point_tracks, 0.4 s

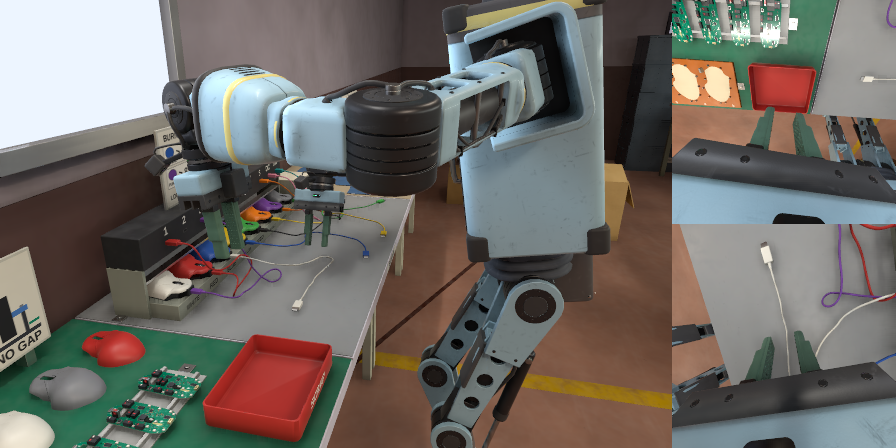R -46 41 1144, -7 100 3, -96 -8 26, 30. L -160 32 719, 15 95 29, 41 -32 85, 28. Base. Camera 526, -1 -94 -35
0: (319.1, 189.7, 1.140)
1: (325.5, 241.0, 1.137)
2: (305.6, 239.2, 1.150)
10: (210.3, 166.1, 0.685)
11: (237.5, 239.0, 0.740)
12: (218.4, 250.6, 0.699)
base: (0.000, 0.000, 0.000)

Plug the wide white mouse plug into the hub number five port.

0: (319.0, 189.8, 1.139)
1: (325.4, 241.2, 1.136)
2: (305.5, 239.3, 1.149)
10: (209.9, 166.7, 0.684)
11: (237.2, 239.6, 0.739)
12: (218.1, 251.3, 0.698)
base: (0.000, 0.058, -0.002)
